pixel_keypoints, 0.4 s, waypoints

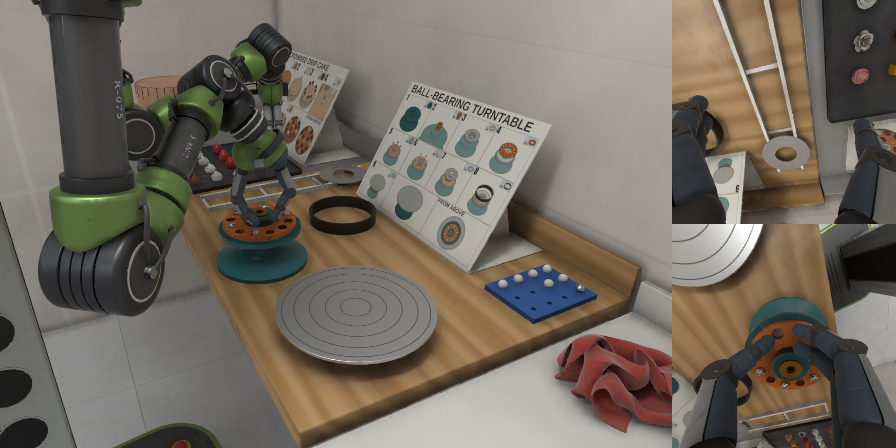R -126 -17 918, -1 89 45, -98 9 -19, 19, tips 0 -19 146, 12 17 146, -12 17 147. L -156 -214 1297, 0 90 44, -17 -44 88, 126, tips 0 86 139, 12 -85 140, -12 -85 140. Base. Camera 522, 0 -89 -45

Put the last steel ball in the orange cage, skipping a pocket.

R489389490500487490480489491t500500500i500500500m500500500 L434296500t500500500i500499500m500500501 B500500500
